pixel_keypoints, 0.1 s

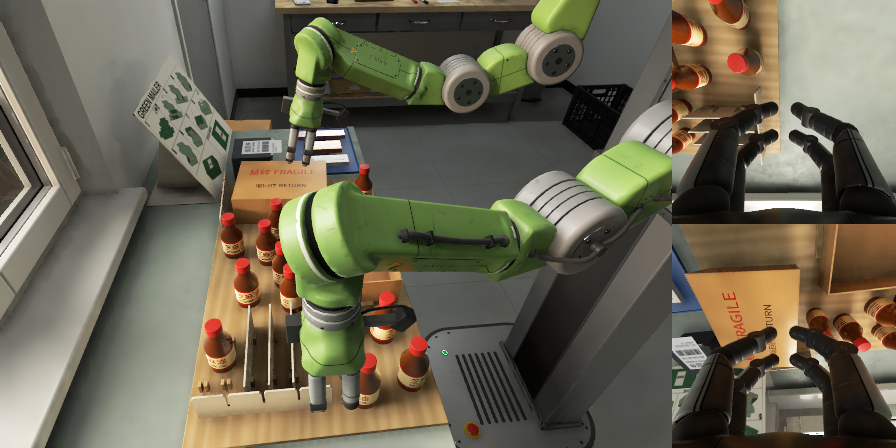R -88 -157 943, -22 75 62, 3 64 -77, 13, tips 18 -15 146, 18 14 146, -18 14 146, -18 -14 146. L -6 202 515, -1 77 64, 9 64 -76, 13, tips 18 15 147, 18 -14 147, -18 -14 146, -18 14 146. Base. Camera 1454, 1 -77 -64

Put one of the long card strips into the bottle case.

R470326501462391504461404498i500500500m500500500r500500500 L495648501496754501494717501t500500500i500499500m500500500r500500500 B537471502
